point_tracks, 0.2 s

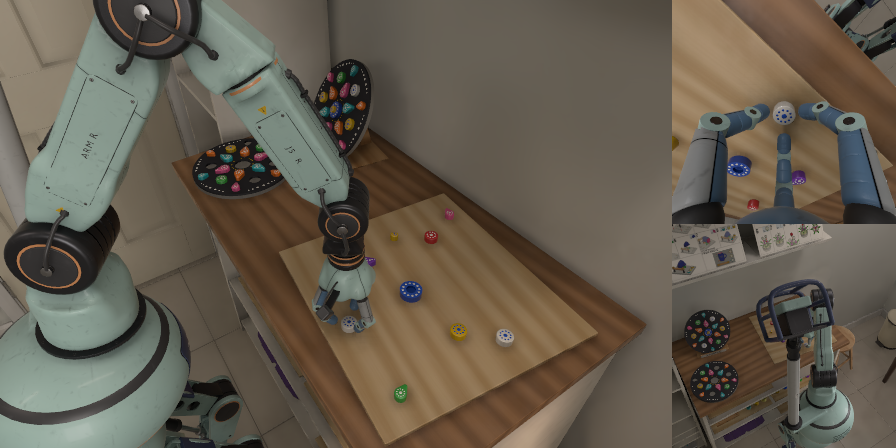R 23 167 836, 4 75 66, -60 -51 62, 39, tips 0 -27 146, 24 14 146, -24 14 147. Base. Camera 721, -5 -75 -66
0: (345.9, 269.6, 0.757)
1: (357.9, 325.2, 0.818)
2: (337.9, 304.5, 0.854)
3: (0.000, -0.027, 0.146)
4: (0.024, 0.014, 0.146)
5: (-0.024, 0.014, 0.147)
base: (0.000, 0.000, 0.000)

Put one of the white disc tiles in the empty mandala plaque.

0: (345.9, 271.3, 0.759)
1: (357.9, 326.6, 0.821)
2: (338.0, 305.9, 0.857)
4: (0.023, 0.014, 0.147)
